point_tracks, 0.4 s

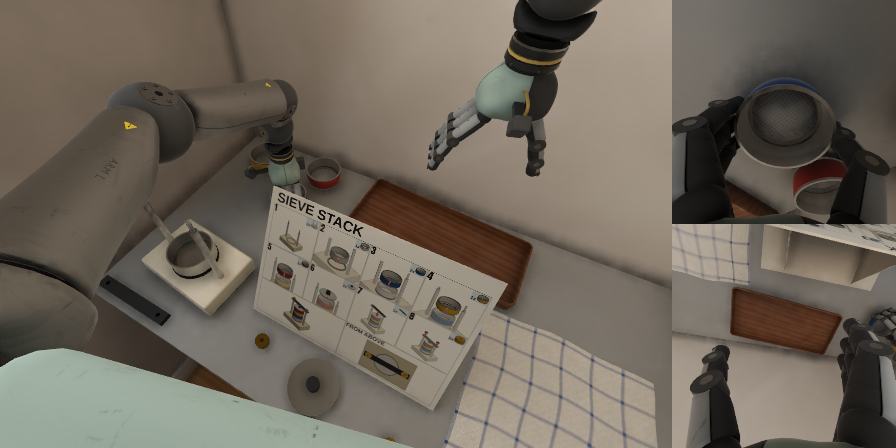R 229 -100 489, 0 61 80, -97 -19 15, 126, tips 0 -75 145, 23 74 147, 0 74 147, -23 74 147. L -132 -75 883, 0 61 79, -25 -77 59, 96, tips 0 58 145, 23 -51 146, 0 -55 146, -23 -51 147. Base. Camera 690, 0 -60 -80
0: (517.9, 84.2, 0.394)
1: (532.5, 165.8, 0.478)
2: (434.5, 150.9, 0.500)
3: (0.000, -0.075, 0.145)
4: (0.023, 0.074, 0.147)
5: (0.000, 0.074, 0.147)
6: (-0.023, 0.074, 0.147)
10: (282.2, 164.0, 0.788)
11: (284.8, 182.1, 0.918)
12: (291.4, 211.8, 0.849)
13: (0.000, 0.058, 0.145)
14: (0.023, -0.051, 0.146)
15: (0.000, -0.055, 0.146)
16: (-0.023, -0.051, 0.147)
base: (0.000, 0.000, 0.000)

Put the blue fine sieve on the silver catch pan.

0: (517.9, 84.3, 0.394)
1: (532.4, 165.8, 0.478)
2: (434.5, 151.0, 0.500)
10: (278.2, 140.8, 0.732)
11: (282.1, 165.3, 0.857)
12: (287.9, 191.7, 0.797)
13: (0.000, 0.042, 0.146)
14: (0.023, -0.042, 0.146)
15: (0.000, -0.043, 0.146)
16: (-0.023, -0.043, 0.147)
